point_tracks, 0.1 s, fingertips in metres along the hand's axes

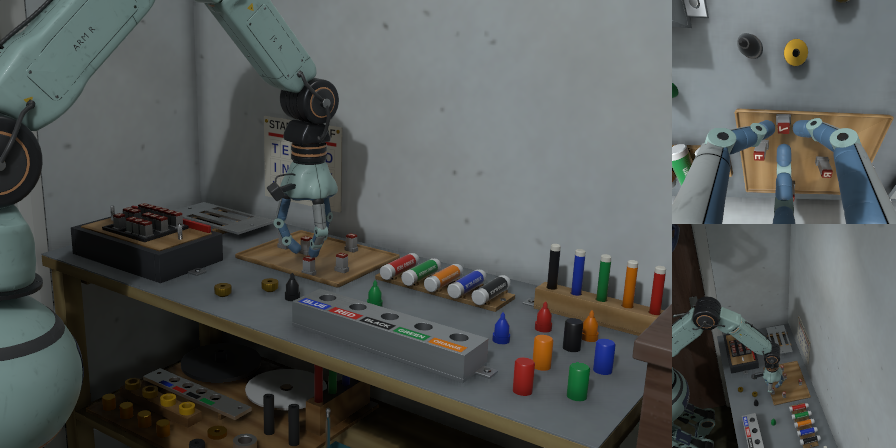R -47 37 1438, -1 96 29, -42 -27 86, 25, tips 0 -20 146, 18 10 146, -18 11 147. Base. Camera 517, 1 -96 -29
0: (307.9, 176.7, 1.403)
1: (313.0, 248.6, 1.418)
2: (302.5, 240.8, 1.458)
3 thumb: (0.000, -0.020, 0.146)
4 index: (0.018, 0.010, 0.146)
5 middle: (-0.018, 0.011, 0.147)
base: (0.000, 0.000, 0.000)

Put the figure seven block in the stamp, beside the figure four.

0: (307.8, 179.6, 1.404)
1: (313.0, 251.4, 1.420)
2: (302.5, 243.5, 1.459)
4 index: (0.017, 0.010, 0.146)
5 middle: (-0.018, 0.010, 0.147)
